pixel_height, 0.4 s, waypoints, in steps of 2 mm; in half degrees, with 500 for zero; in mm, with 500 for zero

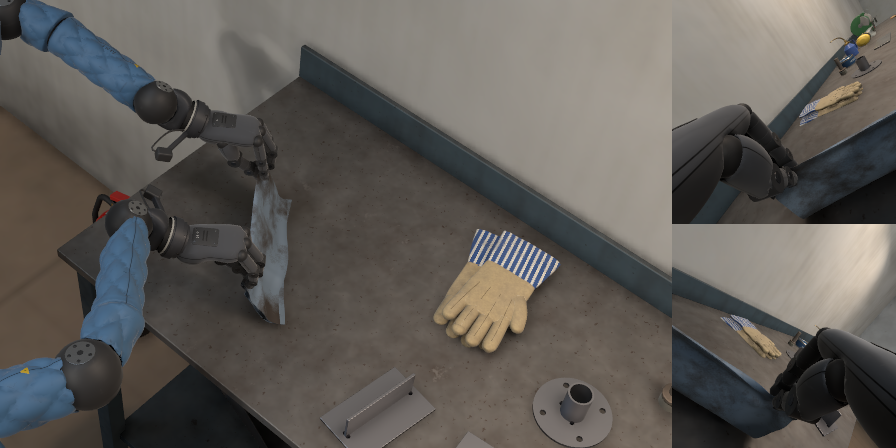R -22 1429 1120, 47 88 4, 88 -47 -4, 0, tips 14 39 124, 24 48 124, 6 51 125, -13 48 121. L -11 1428 1333, 46 89 -6, -89 46 0, 0, tips 16 -38 124, 24 -50 125, 6 -50 124, -13 -48 121. Camera 2427, 6 76 65, 100 -8 0

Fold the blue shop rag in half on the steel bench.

R206286470500501503500t508537480i498478488m500488494r501500500 L221190471500500503500t507462479i498524487m500511494r500499500
